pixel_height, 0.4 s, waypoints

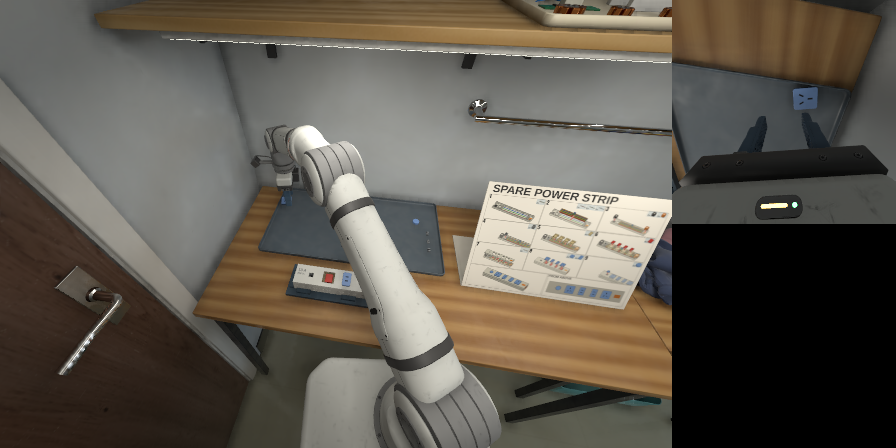R -165 617 687, 0 100 -1, -7 1 100, 50. Base. Camera 676, 0 74 67, 100 0 0

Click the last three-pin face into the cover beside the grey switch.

R284190057501500500500
